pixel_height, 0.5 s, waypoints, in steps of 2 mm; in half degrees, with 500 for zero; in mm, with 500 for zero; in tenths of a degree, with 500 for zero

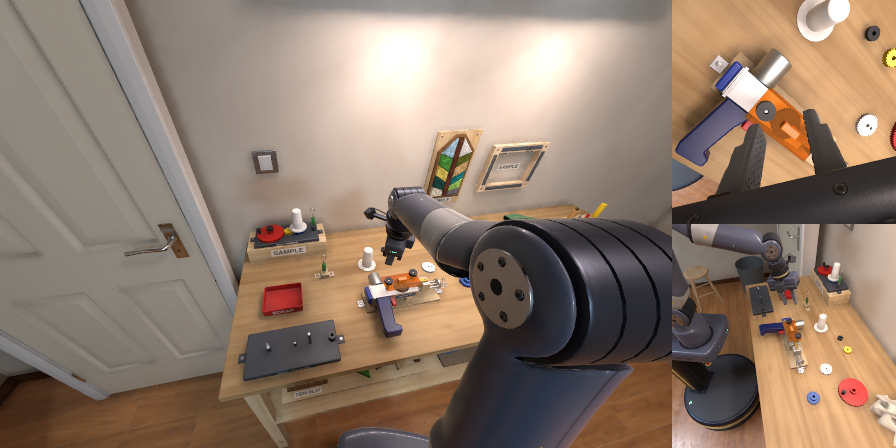R 162 469 480, 3 96 26, 31 -26 91, 35. Base. Camera 1501, 0 59 81, 100 0 0

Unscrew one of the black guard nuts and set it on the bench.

R390259503480588517500
